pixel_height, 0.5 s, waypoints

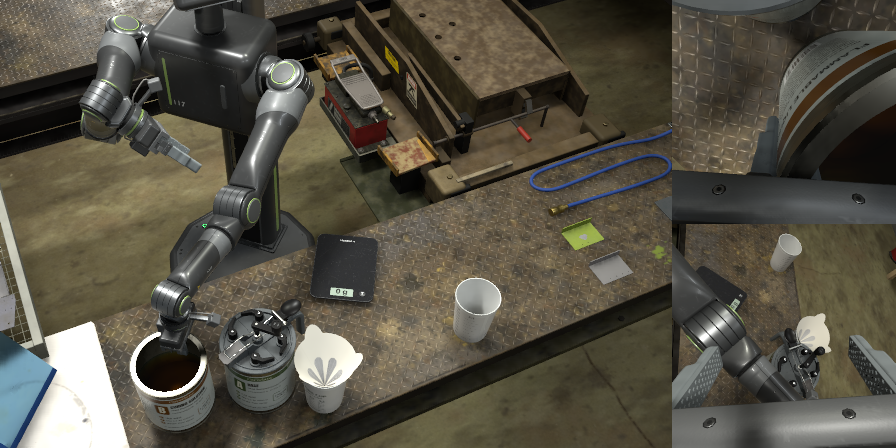R -277 1232 1217, 74 67 -7, 34 -46 -82, 110. L -314 1665 1031, 1 100 5, -23 5 -97, 7. Camera 1820, 2 76 65, 100 -2 0

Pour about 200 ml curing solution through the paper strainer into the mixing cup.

R187156591 L182346166492500501494
